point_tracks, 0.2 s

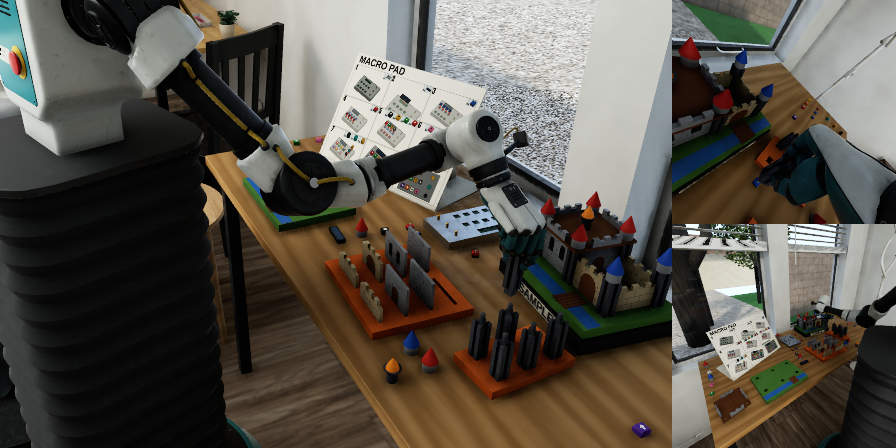R 305 60 1085, 0 87 49, 62 39 -68, 7, tips 15 32 124, 15 63 125, 6 45 62, -10 43 56, -22 42 51. Base. Camera 728, 0 -87 -50
0: (525.7, 195.2, 1.026)
1: (508.8, 255.1, 1.095)
2: (521.7, 261.9, 1.076)
3: (0.015, 0.032, 0.124)
4: (0.015, 0.063, 0.125)
5: (0.006, 0.045, 0.062)
6: (-0.010, 0.043, 0.056)
7: (-0.022, 0.042, 0.051)
base: (0.000, 0.000, 0.000)

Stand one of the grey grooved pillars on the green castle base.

0: (529.1, 196.4, 1.018)
1: (513.8, 256.9, 1.086)
2: (523.4, 262.0, 1.072)
3: (0.016, 0.042, 0.121)
4: (0.017, 0.053, 0.122)
5: (0.006, 0.046, 0.062)
7: (-0.021, 0.041, 0.051)
base: (-0.042, -0.019, 0.099)
